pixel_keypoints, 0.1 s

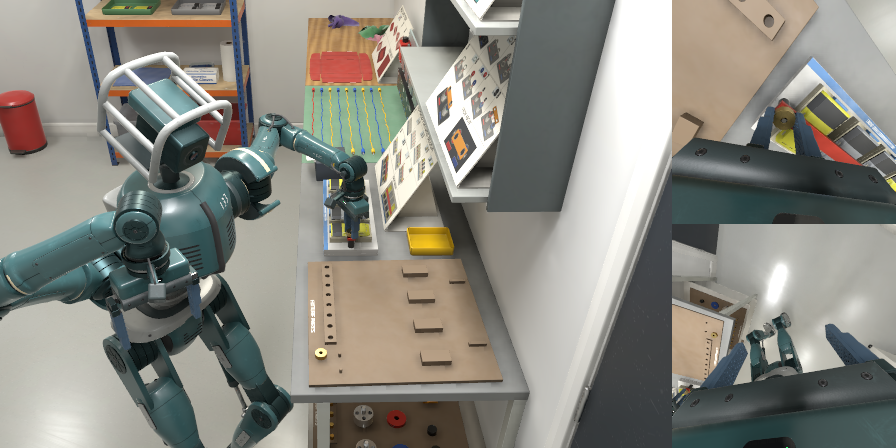R -284 163 986, -1 83 56, -80 33 -50, 110. L 45 22 1772, -1 83 56, -48 -50 72, 27. Base. Camera 1094, 1 -83 -56

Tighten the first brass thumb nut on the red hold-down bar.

R314562500363625500288675500 L515458500514508495515513505 B500500500
